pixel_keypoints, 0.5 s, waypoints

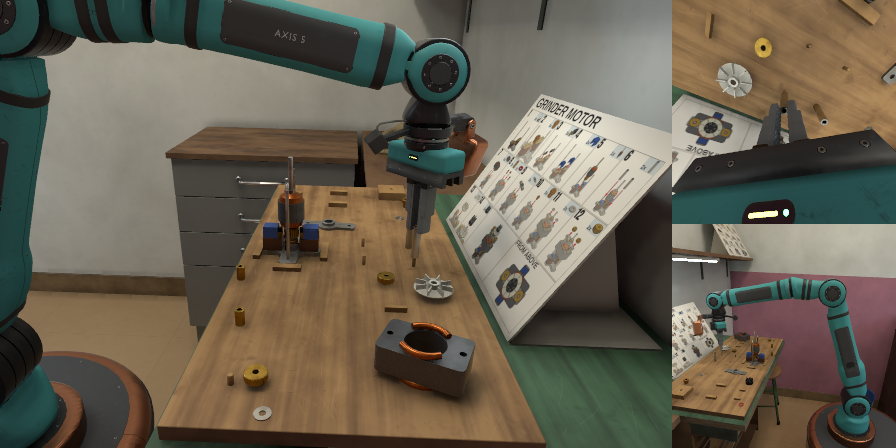R 127 -1 714, -2 93 37, -61 -31 73, 11. Camera 357, 2 -93 -38

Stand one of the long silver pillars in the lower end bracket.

R552300488553423496542419482
